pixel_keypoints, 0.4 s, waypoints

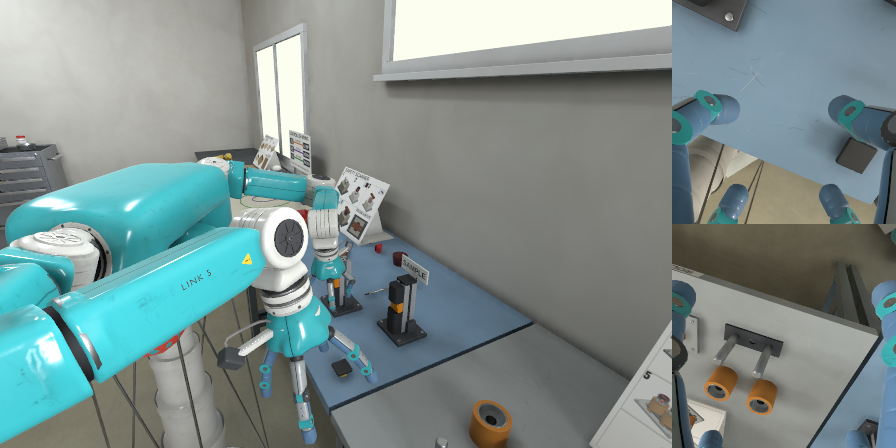R -25 211 446, 24 92 31, 8 -34 94, 126, tips 0 -73 123, 72 0 123, 0 72 123, -72 0 123. L -14 188 880, 7 88 47, 99 -11 6, 74, tips 0 44 123, 43 0 123, 0 -44 123, -43 0 123. Base. Camera 1450, 0 -93 -37

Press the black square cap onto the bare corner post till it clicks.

R455621500 L506633427523685441487704396t500500500i501500500m500500500r500500500 B500500500
